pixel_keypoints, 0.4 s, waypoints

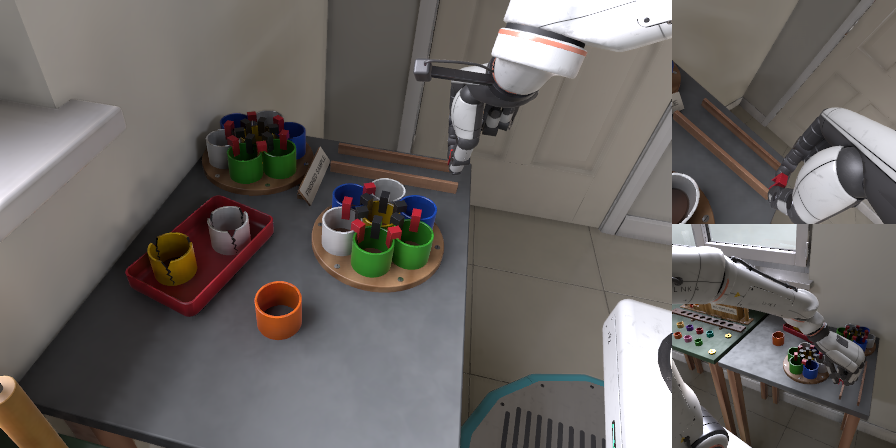R 191 -106 753, -4 70 72, 9 -71 70, 0, tips 22 51 176, 23 81 177, 9 63 90, -14 59 81, -31 59 73. Base. Camera 493, 5 -74 -67

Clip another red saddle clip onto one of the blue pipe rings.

R624288444607403449603390449t502520494i504481493m500501499r500502499l501500500 B500500500
